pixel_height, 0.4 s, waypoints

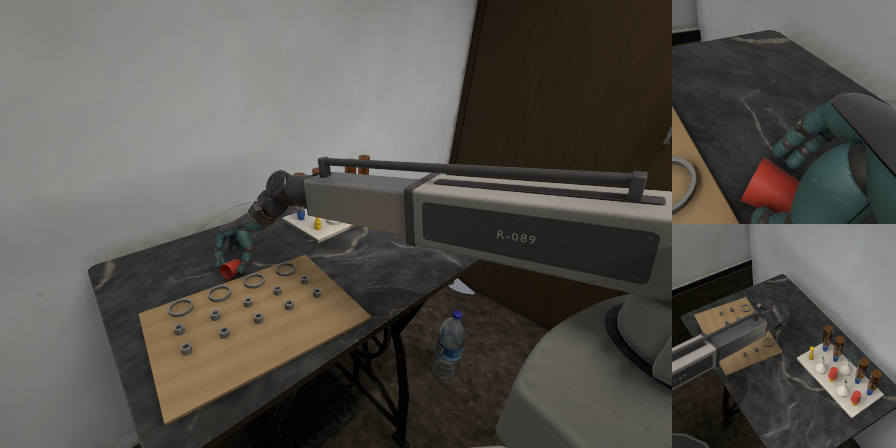R -248 474 661, -15 91 -38, -92 2 39, 45, tips 15 18 122, 24 78 123, 6 77 123, -9 32 79, -18 32 70. Base. Camera 499, 1 48 88, 100 -1 0

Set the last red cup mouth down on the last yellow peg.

R230264021456498521501t500500500i500500500m500500500r500499499l500500500 B500500500
